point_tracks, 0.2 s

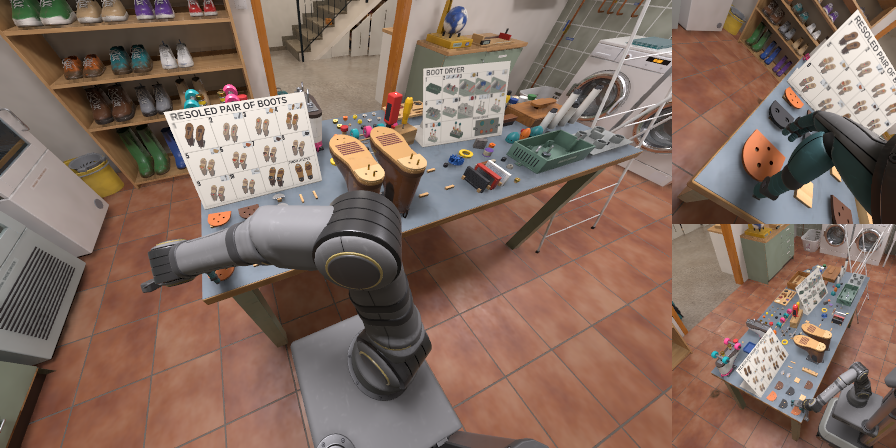R -303 104 572, -1 63 78, -28 -75 60, 73, tips 13 -4 104, 18 82 105, 3 82 105. Base. Head -22 50. Camera 553, 0 -64 -77
0: (193.5, 236.4, 0.479)
1: (215.6, 280.2, 0.544)
2: (216.9, 249.0, 0.600)
3: (0.013, -0.004, 0.104)
4: (0.018, 0.082, 0.105)
5: (0.003, 0.082, 0.105)
base: (0.000, 0.000, 0.000)
head: (-0.382, 0.872)

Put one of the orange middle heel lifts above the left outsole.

0: (194.4, 238.9, 0.487)
1: (216.1, 281.9, 0.552)
2: (217.4, 250.8, 0.608)
3: (0.013, -0.003, 0.105)
head: (-0.382, 0.871)
